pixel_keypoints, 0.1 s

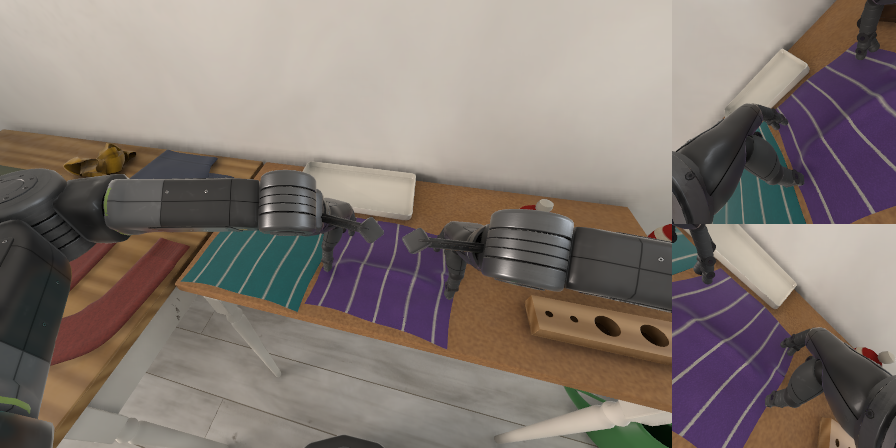R 199 81 483, 4 68 73, 17 -73 67, 79, tips 14 0 125, 26 98 127, 5 92 128, -9 40 64, -21 39 58. L 4 42 530, 4 68 73, -39 68 -62, 83, tips 15 3 124, 26 -94 127, 6 -96 126, -10 -41 64, -21 -39 58. Base. Head 12 36. Camera 454, -4 -68 -73

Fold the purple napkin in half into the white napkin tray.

R629500500610607493607531506t500492499i499503500m500508498r500500501l500500501 L500463501492562496511502505t500502499i498495498m500496499r500500500l500500501 B500500500 E500500
